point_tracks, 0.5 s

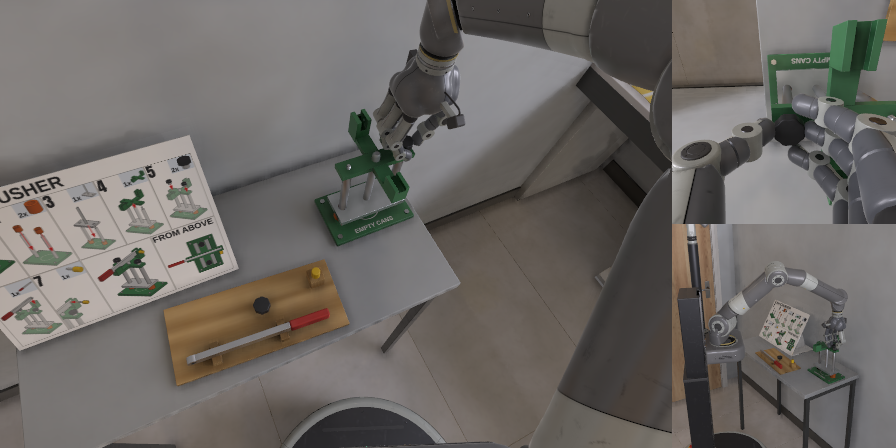R 140 -164 769, -7 48 87, -94 27 -22, 27, tips 0 -21 174, 30 16 175, 0 30 178, -30 16 175. Base. Camera 804, 7 -49 -87
0: (424.0, 89.7, 0.664)
1: (418.7, 135.3, 0.774)
2: (396.7, 140.7, 0.764)
3: (0.000, -0.021, 0.174)
4: (0.030, 0.016, 0.175)
5: (0.000, 0.030, 0.178)
6: (-0.030, 0.016, 0.175)
base: (0.000, 0.000, 0.000)

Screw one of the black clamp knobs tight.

0: (423.2, 91.1, 0.662)
1: (413.8, 143.6, 0.763)
2: (400.1, 135.3, 0.771)
3: (0.000, 0.003, 0.163)
4: (0.030, 0.007, 0.173)
5: (0.000, 0.006, 0.171)
6: (-0.030, 0.007, 0.173)
base: (0.000, 0.000, -0.001)
